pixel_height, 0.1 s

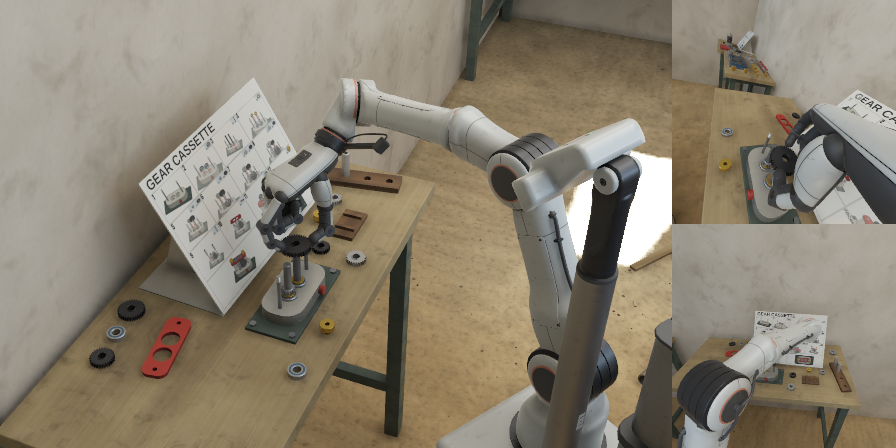R -80 1125 1363, -3 95 -32, -85 -19 -48, 30, tips 23 32 157, 22 104 160, 9 63 90, -14 61 80, -31 59 73. Base. Camera 1246, 0 62 79, 100 1 0

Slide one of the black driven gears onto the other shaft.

R297250112500499499485t501517496i503481493m500500500r500500500l501500500 B500500500
